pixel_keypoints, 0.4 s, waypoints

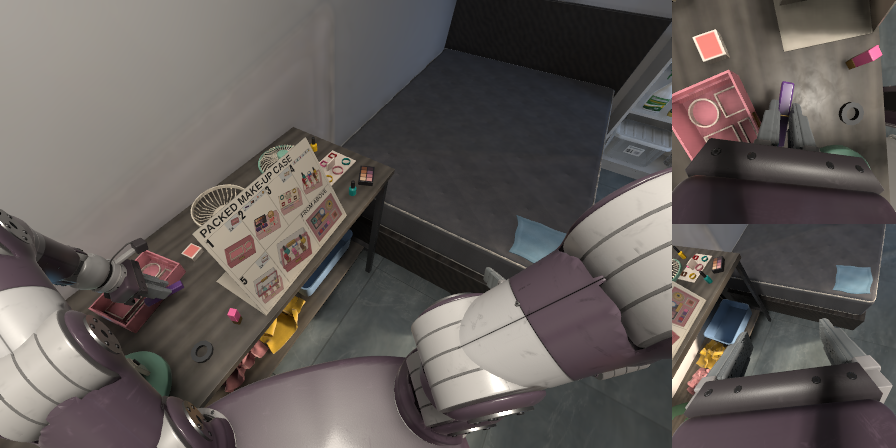R 357 109 587, 11 -19 98, 99 11 -9, 94. L -436 164 747, 33 39 86, 57 64 -51, 17. Base. Head -12 51. Camera 789, 0 -62 -78

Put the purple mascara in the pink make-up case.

R715623500 L254596490302604513297599495 B500500500
